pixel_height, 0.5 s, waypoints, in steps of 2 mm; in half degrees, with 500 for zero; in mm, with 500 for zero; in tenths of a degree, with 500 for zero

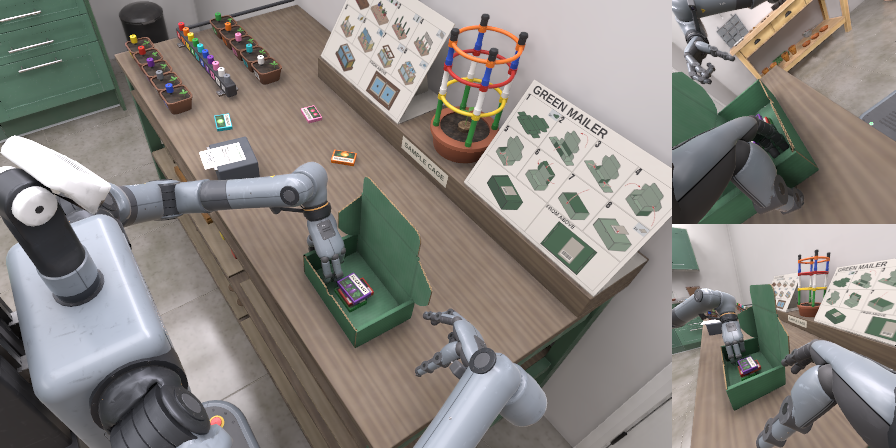R 193 878 466, -60 76 26, 30 -10 95, 94, tips 17 -8 123, 29 102 125, 6 102 124, -13 40 67. L -14 993 730, -4 100 5, -51 -6 86, 56, tips 17 -10 124, 27 -83 124, 6 -83 125, -13 -40 66. Base. Camera 1819, 2 75 66, 100 -2 0

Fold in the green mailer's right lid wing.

R446335471511528530499t500500500i500500500m500500500r500500499 L322267407500500500499t500500500i500500500m500500500r500500501 B500500500
